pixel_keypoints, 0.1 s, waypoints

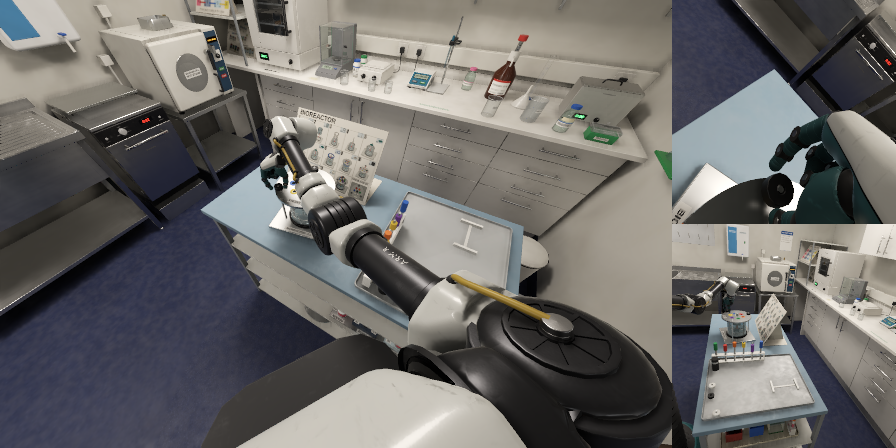R -199 -131 765, 0 64 77, -96 -21 18, 17, tips 6 24 124, 25 67 126, 7 45 70, -10 42 62, -22 41 56. Base. Head -25 50. Camera 688, 0 -64 -77

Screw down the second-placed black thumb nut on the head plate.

R433396500444442502438441498t497513500i504488499m500500499r500500498l500500499 B500500500 E501500
